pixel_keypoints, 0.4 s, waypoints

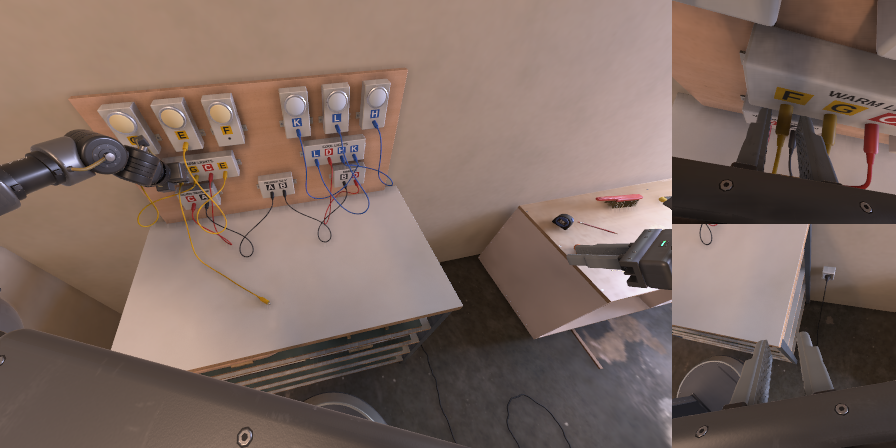R 472 60 489, -38 8 92, 81 -45 37, 25. L -482 -134 780, -15 -1 99, 97 -17 14, 25. Base. Head 12 50. Camera 746, 0 -64 -77

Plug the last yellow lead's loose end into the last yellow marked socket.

R842549500 L317423460348432467332435467 B500500500
